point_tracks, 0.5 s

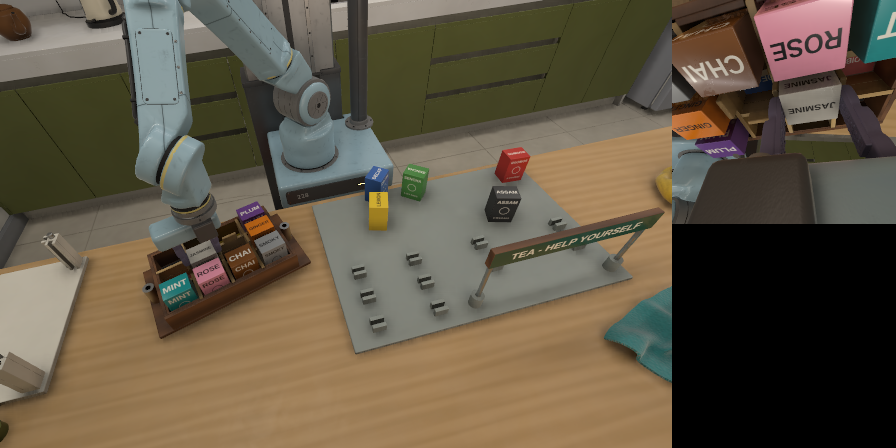R -226 42 638, 5 69 72, -86 41 -32, 46. Base. Camera 555, -6 -69 -72
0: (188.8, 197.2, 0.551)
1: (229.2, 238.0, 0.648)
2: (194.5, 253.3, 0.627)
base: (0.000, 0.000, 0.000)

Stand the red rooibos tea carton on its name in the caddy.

0: (188.1, 195.8, 0.549)
1: (232.6, 235.3, 0.649)
2: (189.8, 254.0, 0.622)
